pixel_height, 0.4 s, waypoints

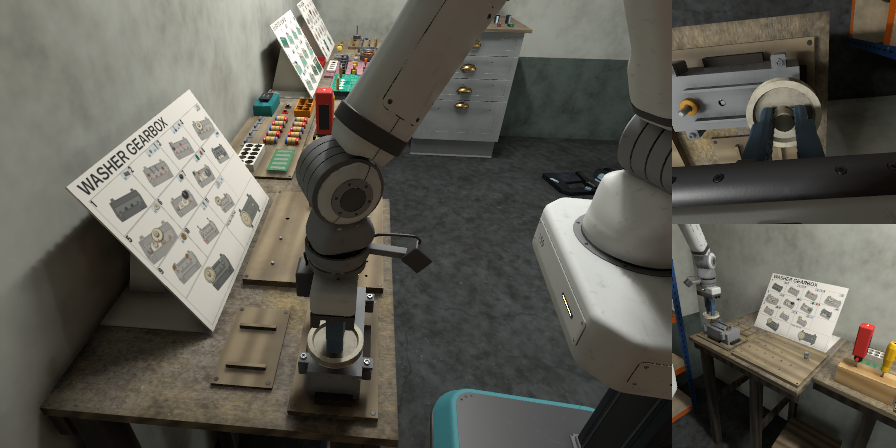R 4 415 352, 0 100 0, -9 0 -100, 19. Base. Camera 517, 1 57 82, 100 -1 0

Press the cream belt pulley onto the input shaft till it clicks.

R336334100499500500490 B500500500
